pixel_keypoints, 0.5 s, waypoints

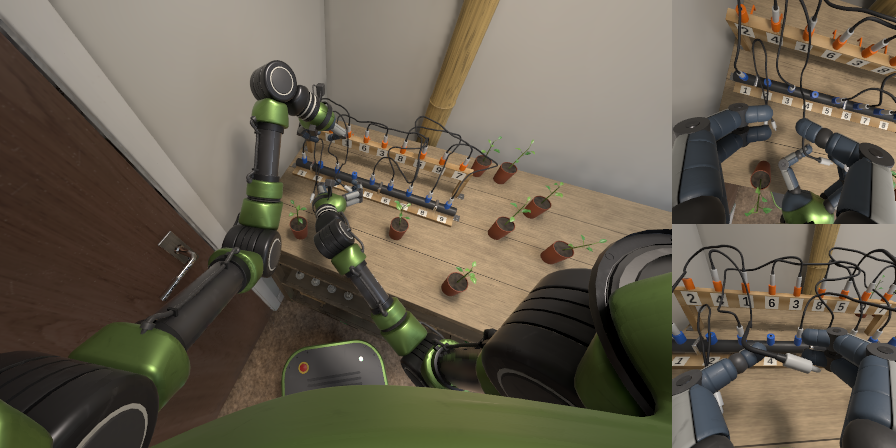R 35 -126 772, 46 -64 62, 89 27 -37, 34, tips 0 -26 129, 12 25 131, -12 25 130. L -34 -244 730, 11 11 99, 97 20 -13, 23, tips 0 20 130, 12 -19 131, -12 -20 131. Base. Camera 1610, 0 -51 -86

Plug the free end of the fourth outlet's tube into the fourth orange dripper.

R492471500504433498517438503t500500500i500499500m500500500 L474340621499389549485395569t500500500i500500500m500500500 B500500500
